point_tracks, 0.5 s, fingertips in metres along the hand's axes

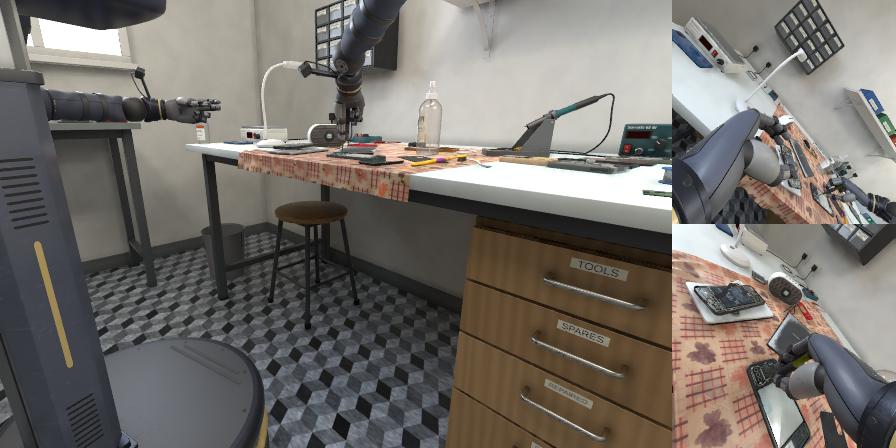R 20 -239 927, 0 90 44, 6 -44 90, 2, tips 17 39 124, 24 59 126, 6 52 123, -10 43 56, -22 41 51. L -383 -367 1048, 97 7 -23, -24 28 -93, 35, tips 15 -22 124, 24 -72 125, 6 -72 125, -10 -40 66, -22 -39 59. Base. Camera 856, 0 -96 -29
0: (342.5, 88.2, 0.874)
1: (342.0, 136.3, 0.917)
2: (342.3, 134.6, 0.936)
3 thumb: (0.017, 0.039, 0.124)
4 index: (0.024, 0.059, 0.126)
5 middle: (0.006, 0.052, 0.123)
6 ring: (-0.010, 0.043, 0.056)
7 little: (-0.022, 0.041, 0.051)
10: (177.2, 104.3, 1.076)
11: (205.5, 103.4, 1.022)
12: (215.8, 104.2, 1.073)
13 thumb: (0.015, -0.022, 0.124)
14 index: (0.024, -0.072, 0.125)
15 middle: (0.006, -0.072, 0.125)
16 ring: (-0.010, -0.040, 0.066)
17 little: (-0.022, -0.039, 0.059)
base: (0.000, 0.000, 0.000)

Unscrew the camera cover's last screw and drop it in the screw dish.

0: (342.1, 89.7, 0.876)
1: (341.7, 137.9, 0.915)
2: (342.5, 135.6, 0.942)
3 thumb: (0.017, 0.034, 0.124)
4 index: (0.024, 0.064, 0.126)
5 middle: (0.006, 0.057, 0.123)
10: (177.6, 104.5, 1.077)
11: (205.9, 103.7, 1.023)
12: (216.2, 104.4, 1.074)
13 thumb: (0.016, -0.022, 0.124)
14 index: (0.024, -0.071, 0.125)
17 little: (-0.021, -0.039, 0.059)
